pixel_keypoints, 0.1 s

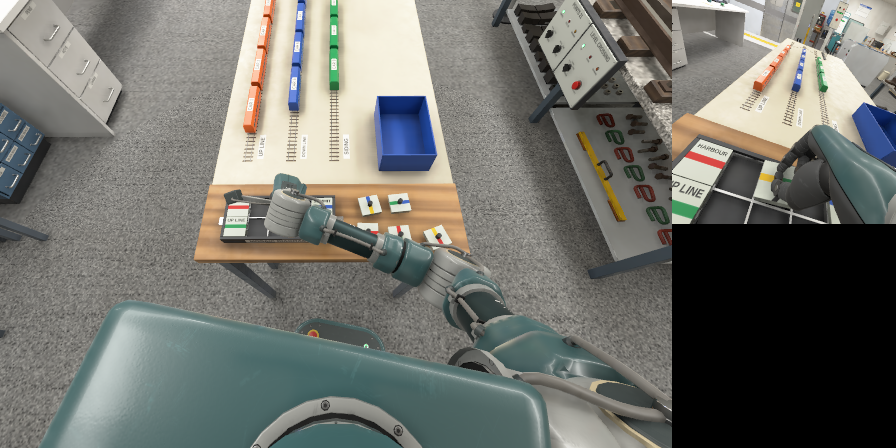R -151 -59 705, -31 31 90, 11 -93 36, 3, tips 15 33 125, 16 58 126, 6 43 70, -10 41 63, -21 39 56. Base. Head 11 66. Camera 675, 0 -41 -91

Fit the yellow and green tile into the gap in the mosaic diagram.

R452441507443472509443464504t501504499i500498499m500500500r500500500l500500500
